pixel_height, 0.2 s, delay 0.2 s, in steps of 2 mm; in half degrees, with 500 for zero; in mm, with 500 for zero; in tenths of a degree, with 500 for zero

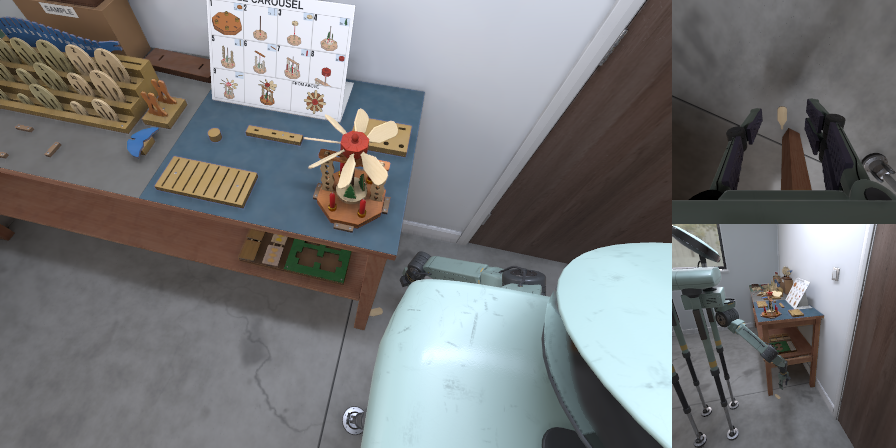R 292 1300 465, 0 100 0, 26 0 -97, 56. Base. Camera 1541, 0 86 51, 100 0 0

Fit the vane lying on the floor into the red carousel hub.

R405292101500500500500 B500500500
